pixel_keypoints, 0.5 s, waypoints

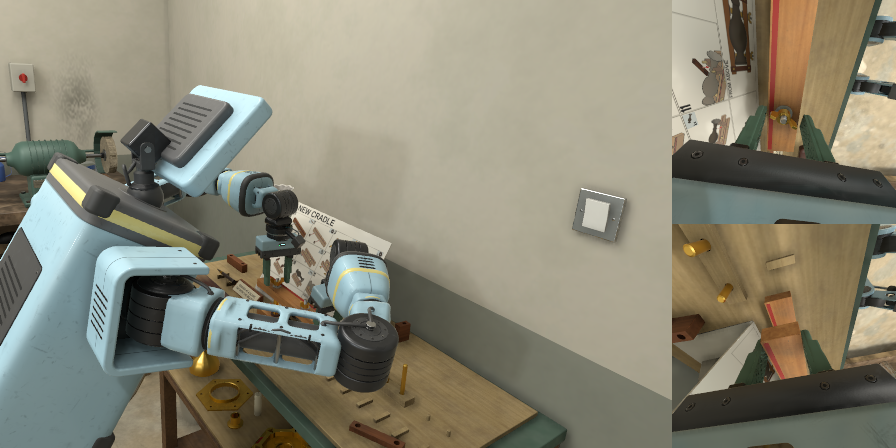R -24 240 1208, -25 82 52, -80 13 -58, 44. L -158 148 1373, -8 95 29, -88 7 -47, 46. Base. Camera 1487, 7 -95 -30

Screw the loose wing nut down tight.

R502593499499646497480654502 L442518500434578515448583485 B500500500
